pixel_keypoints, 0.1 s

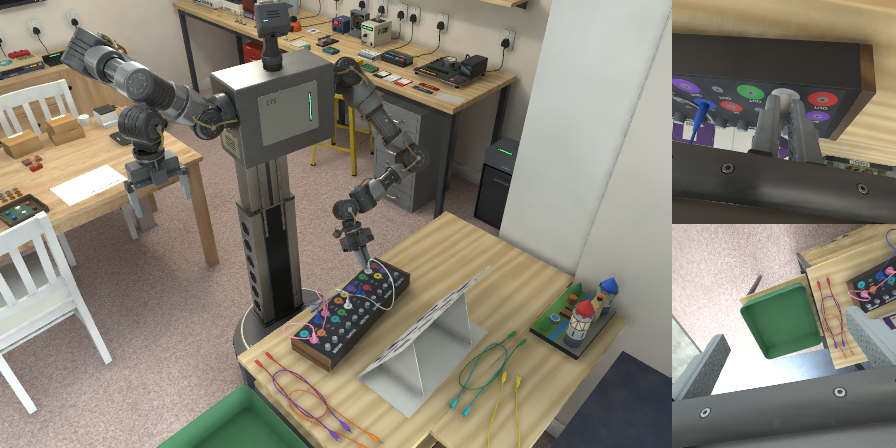R -418 -51 1255, 2 79 62, 81 -38 46, 110. L 107 144 1819, 36 92 12, 79 -38 48, 10. Base. Camera 2115, -2 -79 -62

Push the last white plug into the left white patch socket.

R316403499301481499352453499 L517511498532557497527560500 B500500500
